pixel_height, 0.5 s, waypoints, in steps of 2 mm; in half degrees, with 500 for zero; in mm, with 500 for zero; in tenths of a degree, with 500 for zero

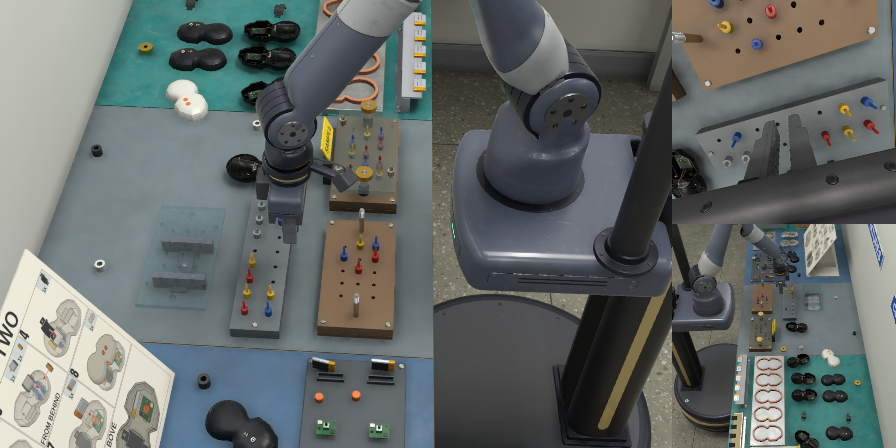R -63 1012 907, -1 100 0, -7 0 -100, 13. Base. Camera 1902, 0 74 67, 100 0 0

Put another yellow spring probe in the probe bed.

R250241438500500500500 B501500500
